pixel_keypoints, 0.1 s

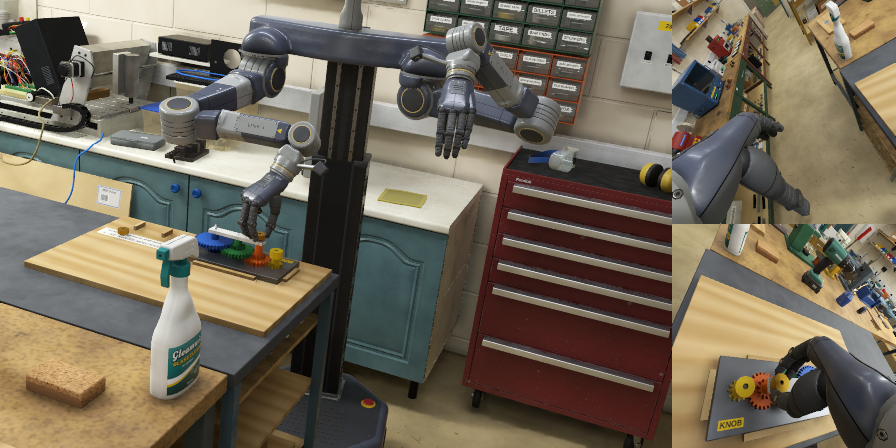R -171 21 1726, -12 93 34, -75 14 -64, 21, tips 15 29 125, 24 64 126, 6 64 125, -10 43 56, -22 42 51. L 224 -167 1604, -11 93 34, 16 -32 93, 96, tips 15 12 123, 21 -106 124, 4 -106 125, -13 -107 122, -28 -104 102. Base. Camera 724, 11 -93 -34

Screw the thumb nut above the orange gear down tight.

R428437500432510502415515498t500498500i500501500m500502500r500500500l501499500 L614296500 B500500500
